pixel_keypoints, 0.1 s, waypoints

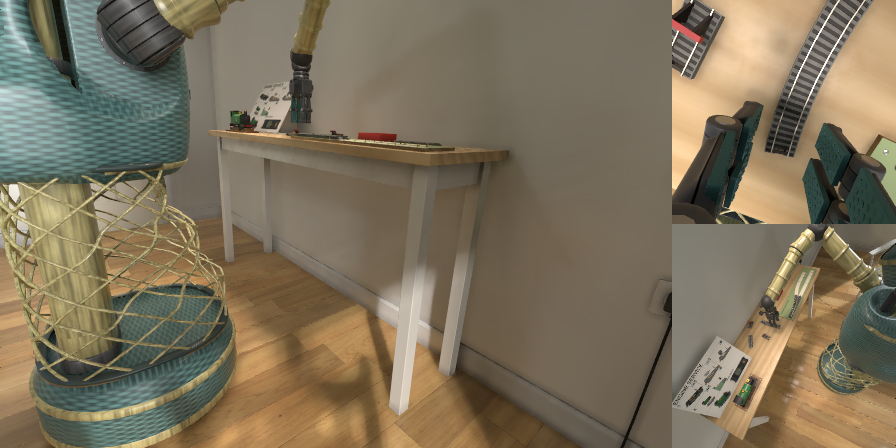R -143 -432 1326, -4 96 29, 73 23 -64, 44. Base. Camera 855, 4 -96 -29

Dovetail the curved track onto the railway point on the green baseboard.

R465313508459358508470360507 B500500500
